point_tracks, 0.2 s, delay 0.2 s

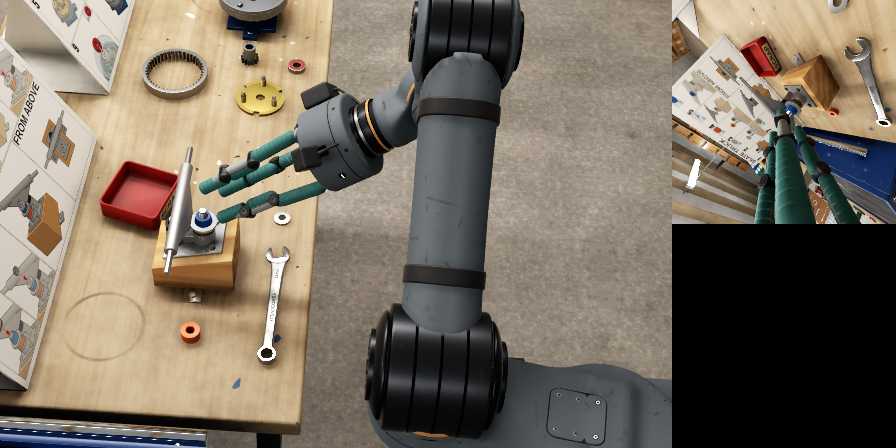R -137 -34 1225, -85 35 40, 53 51 68, 33. Camera 1076, 5 -63 -77
0: (304.7, 157.5, 1.178)
1: (209.2, 183.2, 1.208)
2: (235.3, 206.2, 1.243)

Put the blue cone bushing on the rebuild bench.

0: (295.5, 163.3, 1.185)
1: (200.9, 189.4, 1.215)
2: (227.2, 211.8, 1.251)
